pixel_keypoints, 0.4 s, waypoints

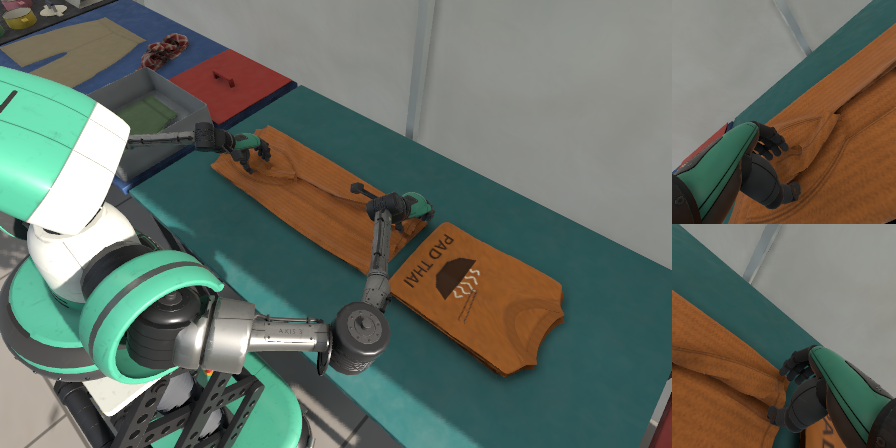R 195 -8 1109, 15 55 82, 66 -67 33, 47, tips 15 15 125, 21 78 125, 4 78 125, -12 78 122, -28 80 109. L -241 -186 1279, 14 54 83, -66 68 -33, 48, tips 15 -15 124, 21 -78 125, 4 -79 125, -13 -79 122, -28 -81 109. Base. Camera 902, -5 -63 -77

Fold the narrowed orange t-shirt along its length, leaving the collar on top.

R573434511560493500573475505t500500500i500501500m500500500r500500500l500500500 L423348510418401509447388502t500512500i500488500m500488500r500487500l500488499 B500500500
